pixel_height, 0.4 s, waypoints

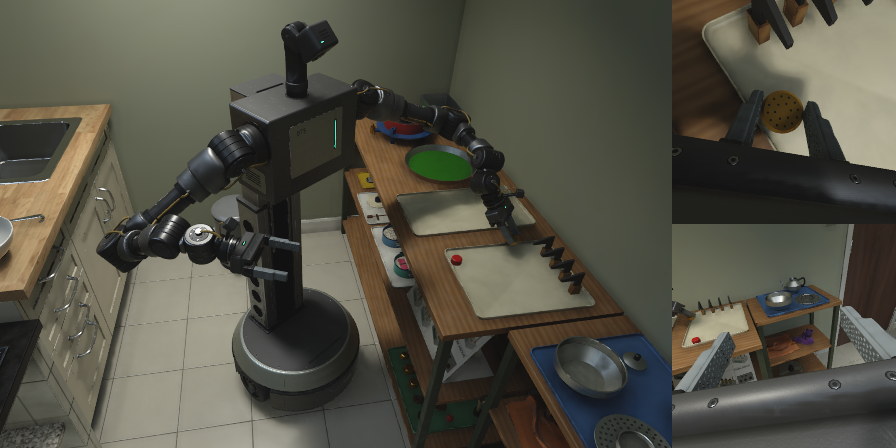R -90 734 798, 98 7 -17, -16 -14 -98, 110. L 619 994 1223, 53 76 -36, -56 0 -83, 43. Base. Camera 1061, 2 62 79, 100 -2 0

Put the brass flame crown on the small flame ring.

R288259328 L496203084500462500490
